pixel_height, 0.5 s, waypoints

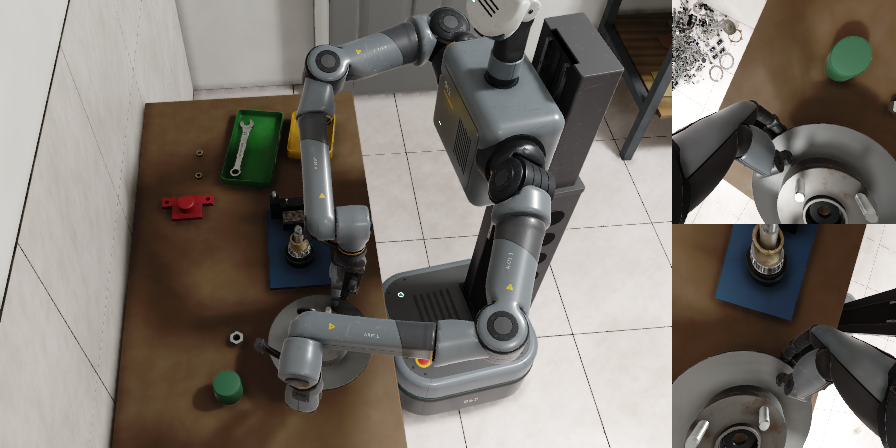R 8 1351 801, -21 70 -68, 21 71 67, 8, tips 16 41 121, 25 66 125, 6 64 126, -13 42 57. L -48 1353 624, 22 68 69, 19 -73 66, 9, tips 15 -38 121, 25 -66 124, 6 -62 126, -13 -42 57. Base. Camera 1426, 1 80 60, 100 -1 0

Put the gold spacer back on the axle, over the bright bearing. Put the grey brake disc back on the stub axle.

R337262168502515500493t507532481i498476490m500476487r500499500 L296336166497515502491t507465480i498524491m500523486r500500501 B500500500
